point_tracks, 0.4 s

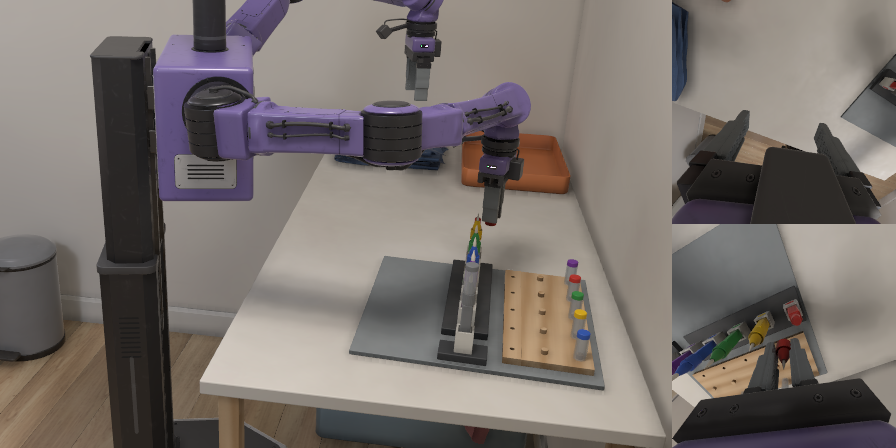R 300 -20 1534, -3 92 38, 41 -33 85, 20. L 182 -305 1815, -4 92 38, 11 38 -92, 94. Base. Camera 1506, 4 -92 -38
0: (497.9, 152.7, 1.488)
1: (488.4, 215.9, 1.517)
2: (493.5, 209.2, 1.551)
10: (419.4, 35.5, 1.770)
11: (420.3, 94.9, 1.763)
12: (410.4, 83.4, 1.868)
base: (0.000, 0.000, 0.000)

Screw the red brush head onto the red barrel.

0: (484.7, 144.2, 1.516)
1: (478.9, 205.0, 1.552)
2: (477.4, 201.4, 1.571)
